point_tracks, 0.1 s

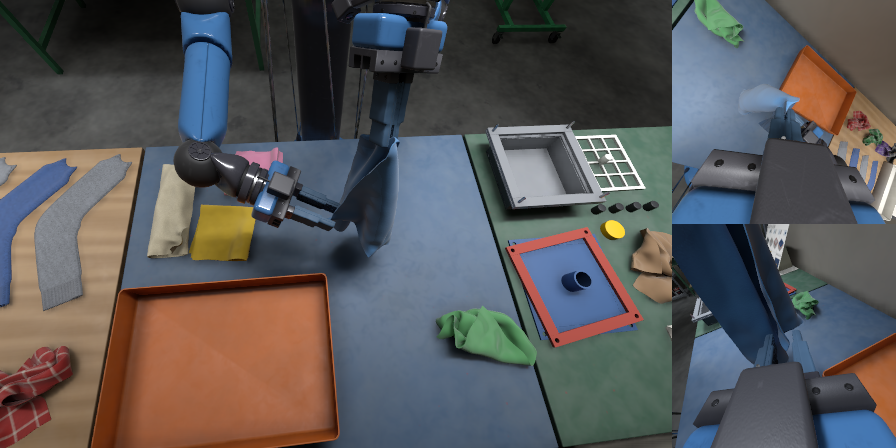R -12 -15 528, 90 36 24, -25 89 -39, 25. L 61 -113 382, -8 84 53, -85 23 -48, 3. Base. Camera 704, 6 -39 -92
0: (262.3, 187.8, 0.500)
1: (331.2, 203.4, 0.537)
2: (324.6, 225.8, 0.520)
10: (401.1, 19.9, 0.318)
11: (375.9, 134.4, 0.377)
12: (389.7, 132.9, 0.387)
base: (0.000, 0.000, 0.000)

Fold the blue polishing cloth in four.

0: (267.8, 189.9, 0.501)
1: (336.1, 205.4, 0.539)
2: (329.5, 227.8, 0.521)
10: (401.3, 19.8, 0.318)
11: (375.5, 134.4, 0.376)
12: (390.5, 132.8, 0.388)
